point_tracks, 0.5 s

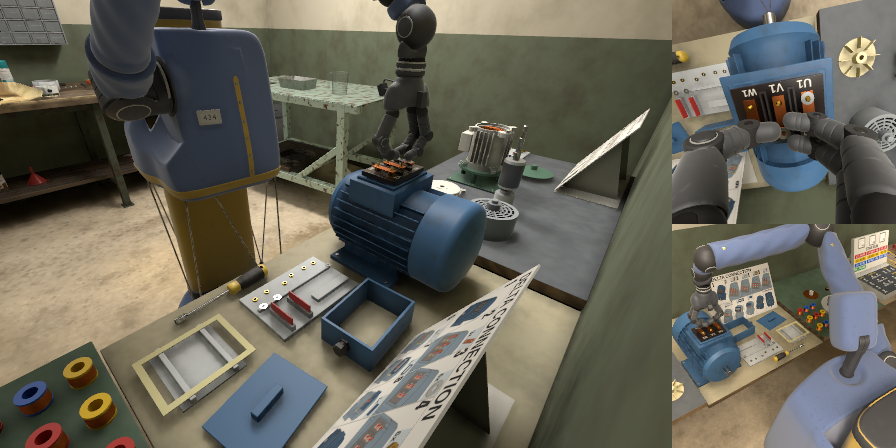R 148 -154 776, -3 86 51, 83 -26 49, 4, tips 0 -15 159, 15 8 159, -15 15 161. Camera 534, 2 -86 -51
0: (405.0, 103.7, 0.715)
1: (394.3, 158.1, 0.770)
2: (402.0, 156.4, 0.782)
3: (0.000, -0.015, 0.159)
4: (0.015, 0.008, 0.159)
5: (-0.015, 0.015, 0.161)

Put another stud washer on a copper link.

0: (404.6, 105.7, 0.717)
1: (394.7, 159.7, 0.773)
2: (401.0, 158.3, 0.783)
3: (0.000, -0.013, 0.157)
4: (0.015, 0.008, 0.158)
5: (-0.015, 0.010, 0.159)
